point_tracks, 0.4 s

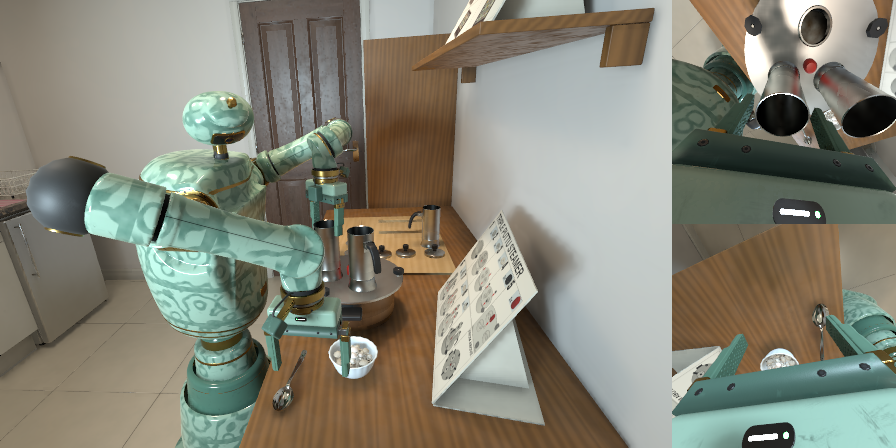R -43 239 617, 6 94 34, -98 -1 19, 110. L -24 8 943, 2 96 30, 67 21 -71, 79. Base. Camera 1388, -6 -94 -33
0: (303.2, 302.1, 0.577)
1: (347.3, 366.5, 0.605)
2: (273.4, 360.3, 0.630)
10: (324.7, 180.5, 0.908)
11: (338.9, 230.5, 0.908)
12: (313.9, 222.3, 0.978)
base: (0.000, 0.000, 0.000)

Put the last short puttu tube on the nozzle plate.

0: (302.9, 302.0, 0.577)
1: (347.1, 366.3, 0.605)
2: (273.1, 360.1, 0.630)
10: (340.9, 159.5, 0.942)
11: (357.1, 207.2, 0.942)
12: (325.0, 202.7, 1.001)
base: (0.000, 0.000, 0.001)
